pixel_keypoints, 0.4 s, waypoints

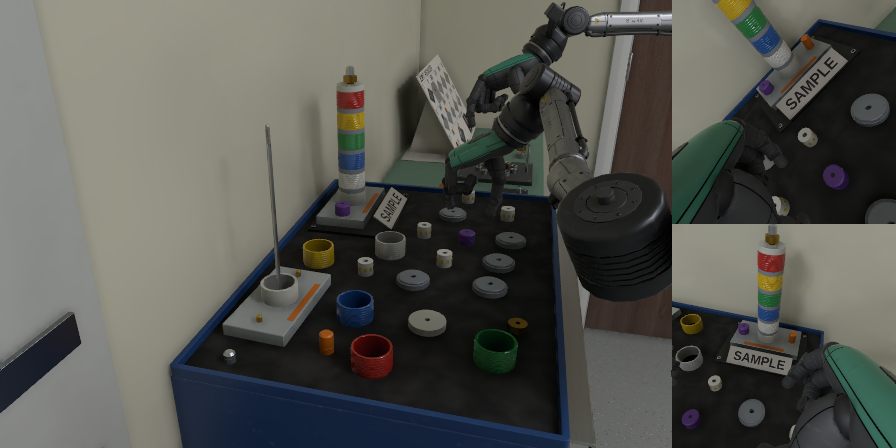R 286 -186 1089, -17 98 -6, -91 -14 38, 40, tips 15 9 124, 15 84 125, 6 43 74, -10 40 66, -21 39 60. L 217 -31 967, 2 91 41, 87 18 -46, 33, tips 15 -14 125, 15 -79 126, 6 -44 74, -10 -40 66, -21 -39 60. Base. Camera 461, -3 -91 -41

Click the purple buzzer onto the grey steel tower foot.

R665252500672348499636345501t500500500i500499500m500500499r500500499l500499499 L637364547648472545616463547t500500500i500500500m500500499r500500500l500500499
